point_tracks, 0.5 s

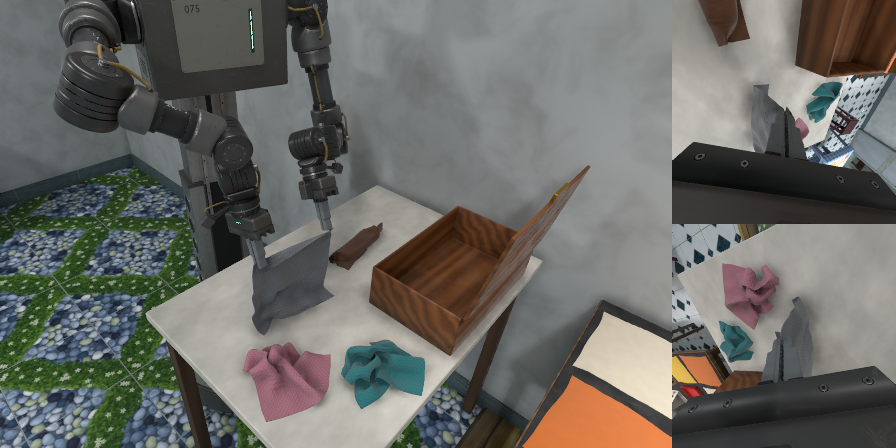R -170 85 964, 18 91 38, -70 -15 70, 3. L -25 3 1093, 22 96 16, 54 2 -84, 2. Base. Camera 822, 4 -82 -57
0: (245.4, 211.7, 0.919)
1: (262.1, 262.0, 0.956)
2: (256.3, 259.9, 0.972)
10: (314.7, 177.8, 1.074)
11: (327.5, 224.2, 1.083)
12: (323.0, 224.0, 1.102)
base: (0.000, 0.000, 0.000)

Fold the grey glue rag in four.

0: (235.0, 216.6, 0.962)
1: (249.8, 264.2, 1.004)
2: (245.0, 262.0, 1.017)
10: (302.8, 183.3, 1.112)
11: (314.5, 228.1, 1.129)
12: (309.5, 227.3, 1.149)
